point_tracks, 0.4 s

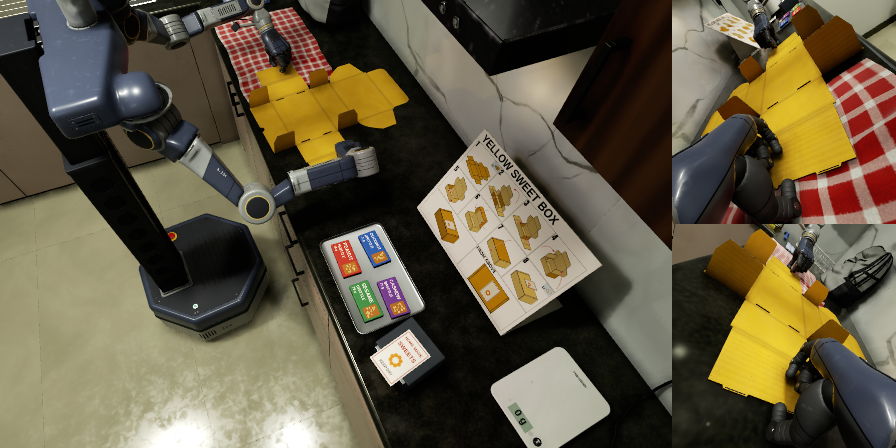R 19 -181 1383, -5 38 92, -28 -89 35, 19, tips 16 22 107, 17 70 107, 6 43 74, -9 40 66, -21 39 60. L -211 -567 1631, 11 65 75, -59 -57 58, 19, tips 16 -22 107, 17 -70 108, 6 -43 75, -10 -41 66, -21 -39 60. Base. Camera 1067, 0 -54 -84
0: (343.7, 144.4, 1.272)
1: (342.9, 170.5, 1.376)
2: (339.4, 160.0, 1.390)
3: (0.016, 0.022, 0.107)
4: (0.017, 0.070, 0.107)
5: (0.006, 0.043, 0.074)
6: (-0.009, 0.040, 0.066)
7: (-0.021, 0.039, 0.060)
10: (270.9, 38.4, 1.541)
11: (275.3, 67.8, 1.642)
12: (280.8, 71.7, 1.620)
13: (0.016, -0.022, 0.107)
14: (0.017, -0.070, 0.108)
15: (0.006, -0.043, 0.075)
16: (-0.010, -0.041, 0.066)
17: (-0.021, -0.039, 0.060)
base: (0.000, 0.000, 0.000)

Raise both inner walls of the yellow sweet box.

0: (342.7, 138.8, 1.260)
1: (340.8, 163.0, 1.368)
2: (338.5, 155.9, 1.376)
3: (0.019, 0.026, 0.106)
4: (0.017, 0.069, 0.107)
10: (270.8, 34.6, 1.523)
11: (276.6, 65.8, 1.619)
12: (280.2, 68.2, 1.603)
13: (0.018, -0.027, 0.106)
14: (0.017, -0.069, 0.108)
15: (0.006, -0.044, 0.075)
16: (-0.010, -0.040, 0.066)
